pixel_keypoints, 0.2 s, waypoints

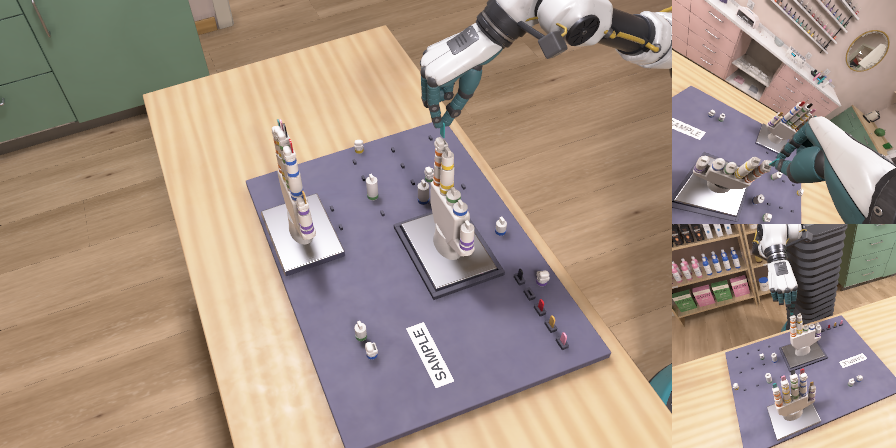R 156 -152 982, -3 68 74, -98 13 -15, 0, tips 14 42 124, 16 53 126, 6 45 63, -10 43 56, -22 42 51. Base. Camera 1783, -9 -64 -76

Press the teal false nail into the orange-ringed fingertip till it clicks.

R619236501612342501599344501t505520492i504479491m500500500r500500500l500500500 B500500500
